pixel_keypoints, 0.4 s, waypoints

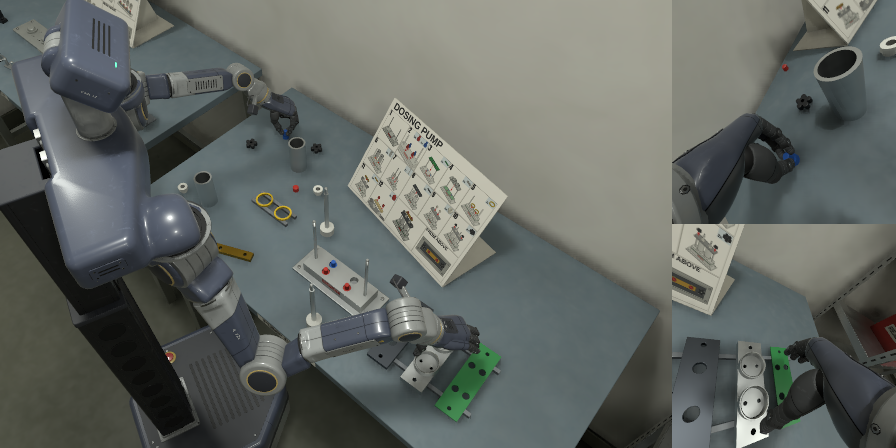R 233 262 1233, 0 60 80, 95 -24 18, 96, tips 15 -12 123, 21 105 124, 4 106 125, -12 107 121, -28 104 102. L -159 -292 1771, 0 61 79, -99 11 -9, 3, tips 15 -37 125, 24 -54 126, 6 -56 126, -10 -41 60, -21 -40 54. Base. Camera 2123, 0 -61 -79

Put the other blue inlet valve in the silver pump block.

R614639500586687502624668498t500515502i500486502m500486500r500487500l500491505 L447296472447343474451342474t500493498i499502499m500505498r500500499l500500499 B500500500
